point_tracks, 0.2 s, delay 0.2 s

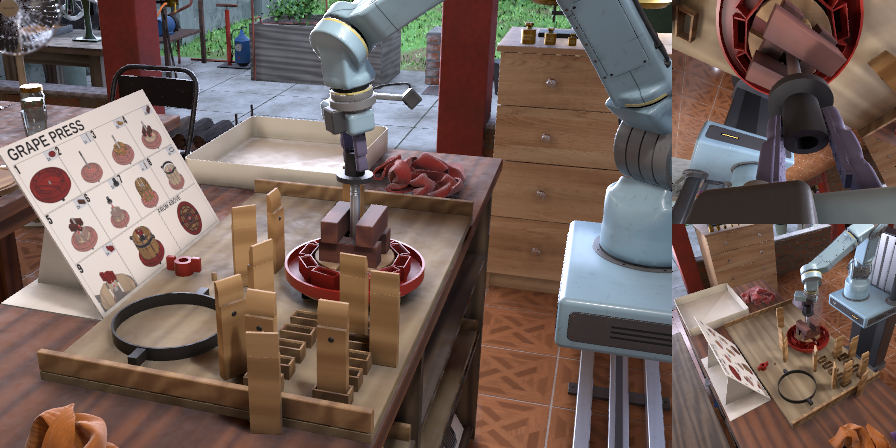R 37 -95 1272, 12 90 43, -43 -34 84, 31. Base. Camera 621, 0 -93 -37
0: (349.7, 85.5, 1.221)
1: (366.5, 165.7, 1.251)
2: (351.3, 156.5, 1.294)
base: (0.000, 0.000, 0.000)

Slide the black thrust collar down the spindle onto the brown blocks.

0: (350.2, 95.0, 1.226)
1: (362.3, 171.7, 1.269)
2: (356.3, 168.0, 1.286)
